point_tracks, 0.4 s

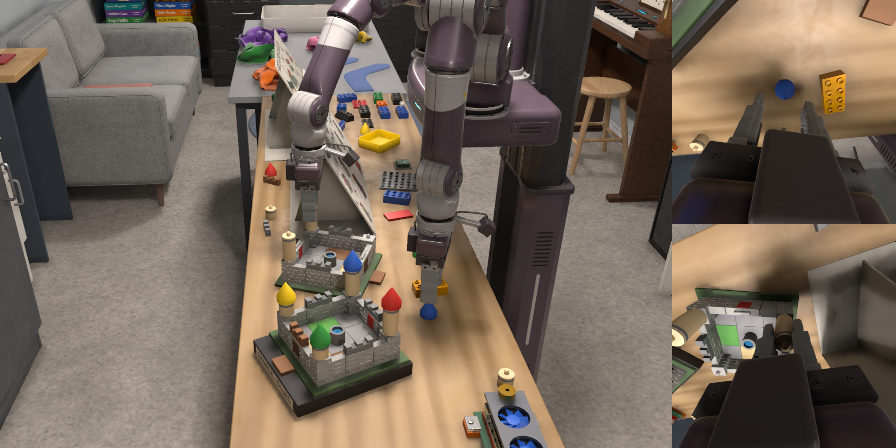R -54 -25 1436, 0 87 48, 6 -48 87, 24. L 174 116 1253, 1 88 48, 28 -47 84, 50. Base. Camera 770, 0 -88 -48
0: (308.0, 158.1, 1.378)
1: (308.1, 216.0, 1.417)
2: (310.0, 206.1, 1.456)
10: (434.3, 229.1, 1.195)
11: (433.3, 276.3, 1.282)
12: (427.1, 297.1, 1.223)
base: (0.000, 0.000, 0.000)

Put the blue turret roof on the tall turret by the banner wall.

0: (308.2, 156.7, 1.377)
1: (307.7, 216.2, 1.410)
2: (310.2, 203.5, 1.460)
10: (434.3, 230.3, 1.196)
11: (433.0, 277.4, 1.283)
12: (426.9, 298.2, 1.225)
